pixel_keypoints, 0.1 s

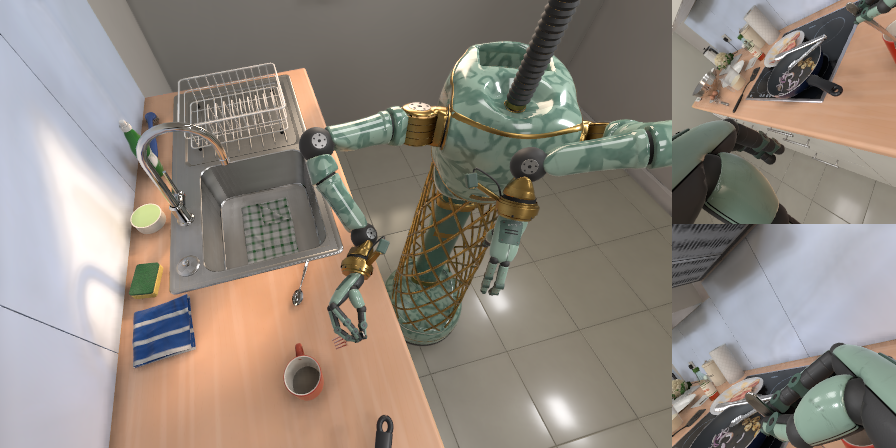R 41 204 618, 40 86 -31, -91 33 -24, 0, tips 12 32 105, 18 42 105, 3 45 105. L 287 79 640, 5 56 83, 22 -82 54, 81, tips 13 10 103, 18 -89 104, 3 -89 105. Camera 1771, -4 -56 -83

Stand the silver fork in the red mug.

R478580447509669436498677438t504516494i499492497m500497498 L673510500648527500649597500
